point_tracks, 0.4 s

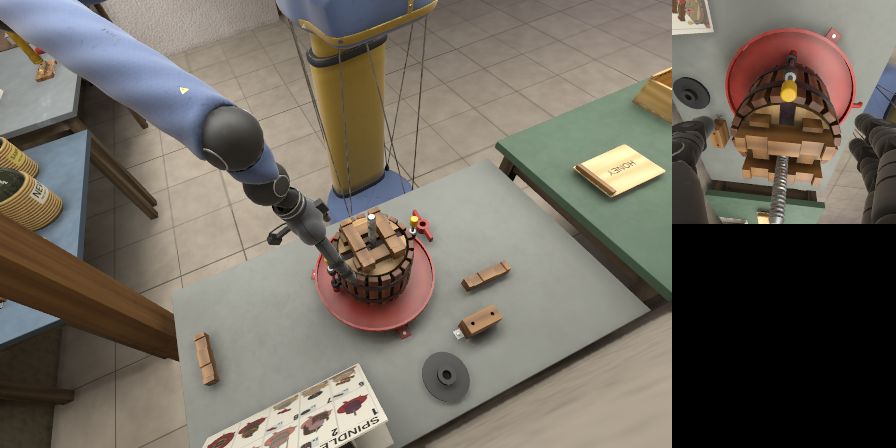R -6 50 725, 42 45 79, -39 -70 60, 151, tips 0 -87 177, 15 86 178, -15 86 178. Base. Camera 1631, -11 -56 -82
0: (307.5, 221.0, 0.630)
1: (347.8, 273.6, 0.674)
2: (319.5, 218.9, 0.777)
3: (0.000, -0.087, 0.177)
4: (0.015, 0.086, 0.178)
5: (-0.015, 0.086, 0.178)
base: (0.000, 0.000, 0.000)

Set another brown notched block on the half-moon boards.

0: (272.5, 246.0, 0.650)
1: (305.0, 302.1, 0.688)
2: (282.9, 246.8, 0.796)
